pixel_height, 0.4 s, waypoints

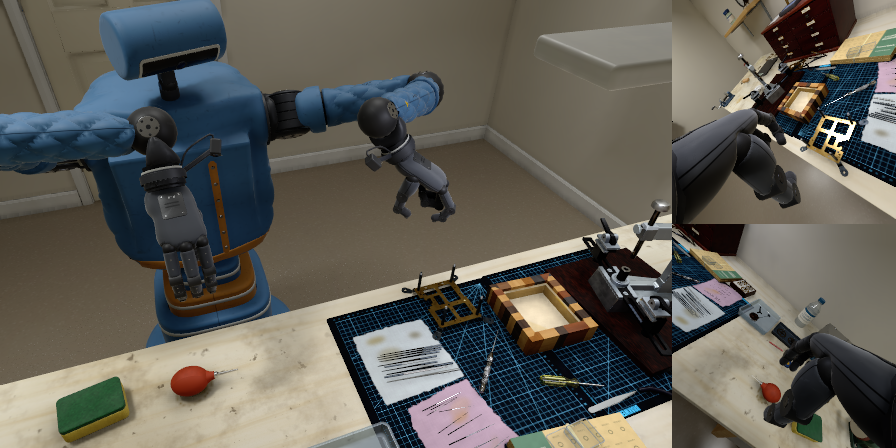R -210 500 527, 0 100 0, 40 0 -92, 65, tips 17 7 124, 27 88 125, 6 90 125, -17 92 121. L 178 540 728, -1 100 1, -99 -1 17, 24, tips 17 -18 114, 26 -73 110, 6 -44 74, -13 -40 66. Camera 701, 1 61 79, 100 -1 0

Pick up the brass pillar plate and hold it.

R182325139500496500508t500495500i500504500m500503500r500500500 L432252113500440499507t500504495i501494500m500500501r500500501
